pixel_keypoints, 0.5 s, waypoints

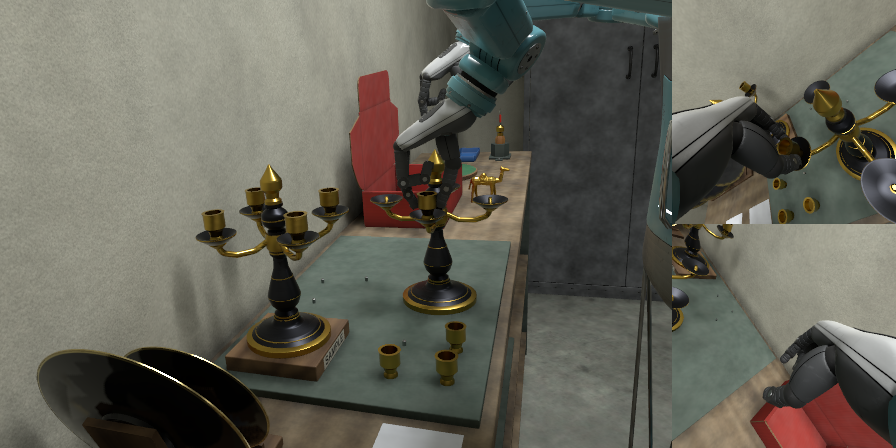R 207 -209 1097, 8 95 29, -100 8 3, 28, tips 15 17 124, 15 76 125, 6 44 74. L 125 -34 779, 9 95 29, 97 -2 -23, 10, tips 16 -29 124, 15 -64 125, 7 -43 71. Camera 408, -8 -95 -30

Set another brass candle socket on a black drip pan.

R603242500t500500500i500501500m500500500 L587330501593464493586459507t501488497i502513496m500500494
